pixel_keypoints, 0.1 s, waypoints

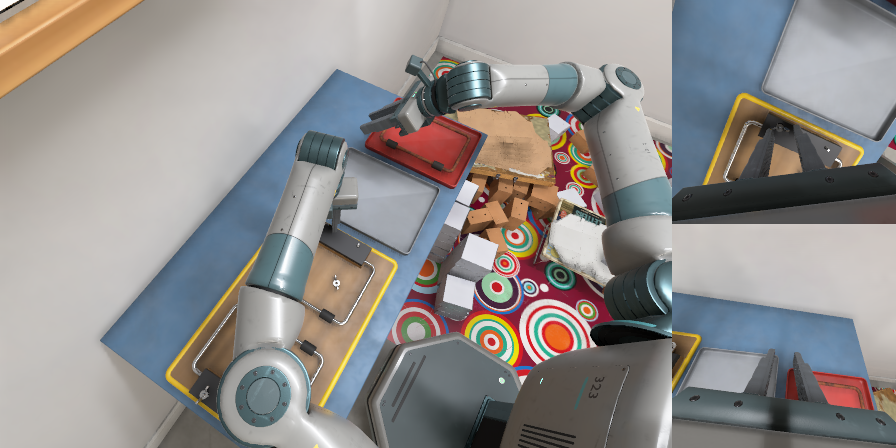R 85 -247 794, -59 0 80, 51 -77 38, 34. L -27 5 750, -2 43 90, 100 -4 4, 36. Camera 735, 3 -43 -90

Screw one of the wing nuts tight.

R571327501528359501539337501 L484458512498496511471497510
